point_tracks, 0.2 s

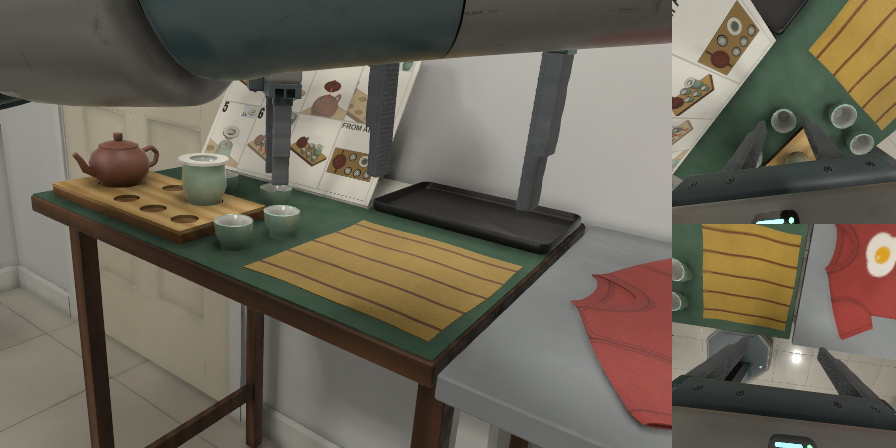R 96 -40 478, -6 94 32, 80 24 -54, 128. L -92 -83 868, -6 95 32, 23 33 -92, 66. Base. Camera 271, 6 -94 -32
0: (466.5, 27.8, 0.439)
1: (374.4, 160.5, 0.518)
2: (533.5, 194.1, 0.438)
10: (277.5, 91.2, 0.829)
11: (279.6, 176.9, 0.828)
12: (272.0, 163.7, 0.907)
base: (0.000, 0.000, 0.000)

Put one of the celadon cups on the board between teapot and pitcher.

0: (466.2, 27.8, 0.439)
1: (374.2, 160.6, 0.518)
2: (533.2, 194.0, 0.438)
10: (277.8, 106.0, 0.837)
11: (278.0, 190.8, 0.836)
12: (273.9, 176.6, 0.916)
